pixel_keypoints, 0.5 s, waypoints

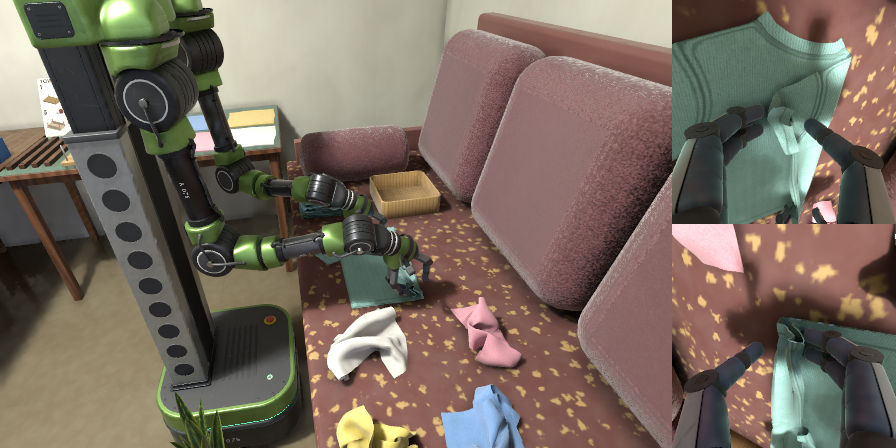R 205 153 1051, 41 73 55, -87 49 -1, 44, tips 0 -32 145, 12 30 146, -12 30 146. L 110 41 1236, 40 74 55, 90 -42 -10, 44, tips 0 31 145, 12 -30 146, -12 -30 146. Base. Camera 1454, -5 -84 -55

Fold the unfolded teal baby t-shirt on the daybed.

R574532499586581506562593494t500500500i500500500m500500500 L537474501551519506528526497t500501500i500500500m500500500 B500500500
